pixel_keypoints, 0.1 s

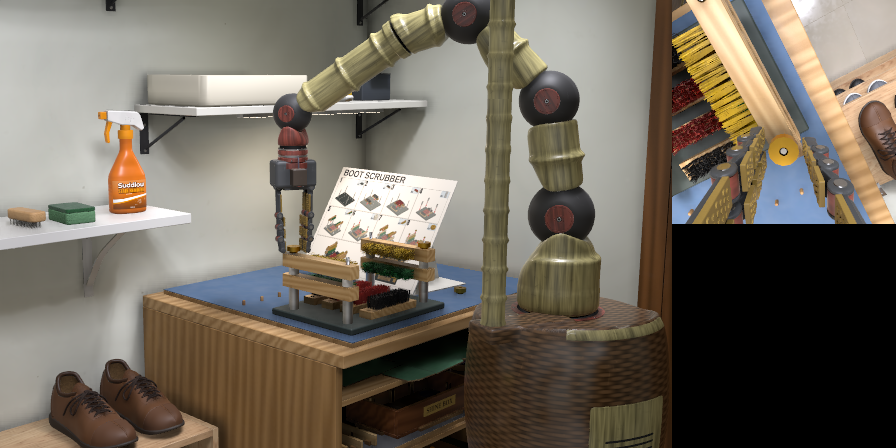R -91 40 1960, 0 99 17, -93 6 -35, 37. Base. Camera 541, 1 -99 -17

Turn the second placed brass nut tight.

R456444500462524503450527498 B500500500
